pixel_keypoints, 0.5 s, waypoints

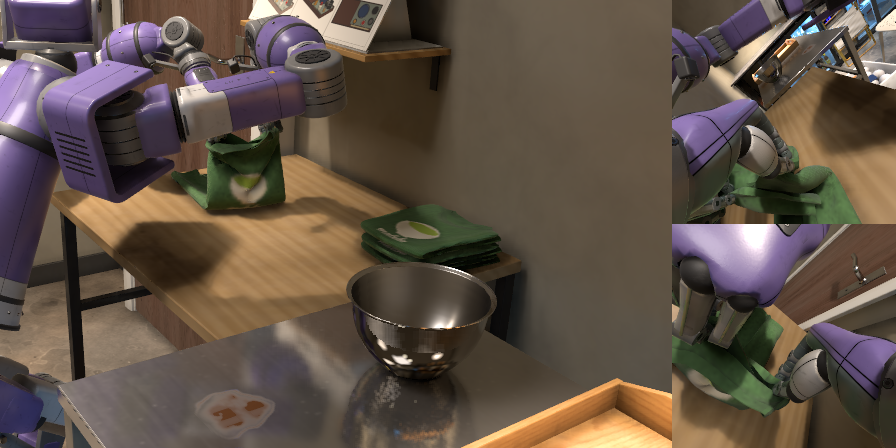R -141 -191 1766, 24 92 30, -43 -18 89, 0, tips 15 36 125, 20 50 125, 5 51 126, -13 47 122. L -251 -175 1709, 13 95 27, -49 -18 85, 0, tips 13 -37 125, 17 -51 125, 4 -52 125, -12 -47 122. Base. Camera 628, 5 -93 -36

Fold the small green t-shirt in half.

R400286545419366538417367538t503525490i500486494m500492496r500501500 L351289546361374540364375540t504476490i502514494m500507496r500500500 B500500500
